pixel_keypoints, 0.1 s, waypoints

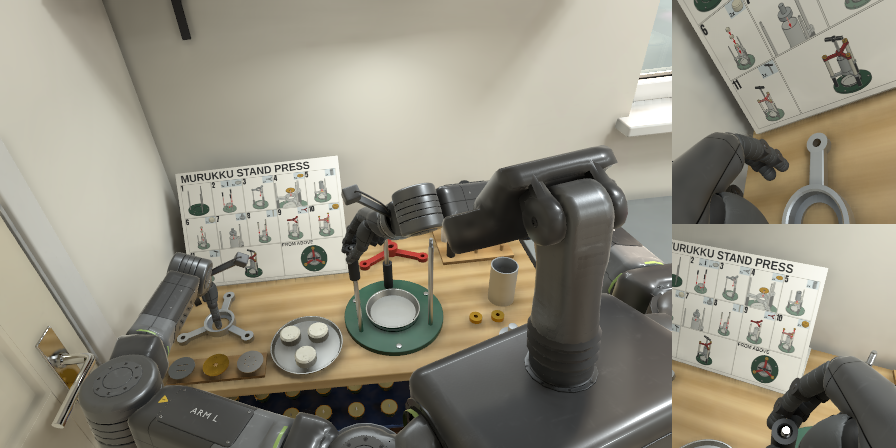R 28 56 887, -42 74 53, -3 -59 80, 12, tips 15 34 124, 23 59 125, 6 63 125, -10 43 56, -22 42 51. L -284 196 1062, 12 81 57, 43 48 -77, 86, tips 15 4 125, 24 -97 126, 6 -98 126, -10 -40 66, -21 -39 59. Base. Camera 794, -11 -81 -58

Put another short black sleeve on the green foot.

R545506536516576538515566526t500511497i500496499m500493497r500500500l500500500 L362567500381646503373606498t500499500i500501500m500500500r500500500l500500500 B500499500
